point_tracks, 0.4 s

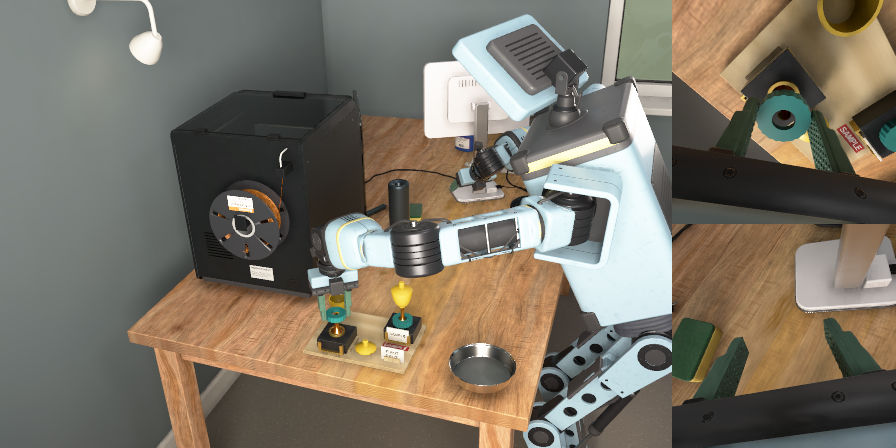R 418 -125 2281, -17 26 95, 96 -19 22, 76. L -1 214 1712, 6 88 46, 97 -16 19, 49. Base. Camera 1082, -7 -88 -46
0: (477.8, 171.9, 2.167)
1: (450.8, 186.8, 2.270)
2: (478.1, 181.6, 2.291)
10: (331.5, 269.1, 1.656)
11: (348.3, 308.8, 1.718)
12: (320.6, 314.0, 1.705)
base: (0.000, 0.000, 0.000)

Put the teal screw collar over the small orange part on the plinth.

10: (332.7, 282.5, 1.673)
11: (347.3, 321.6, 1.735)
12: (323.6, 326.1, 1.724)
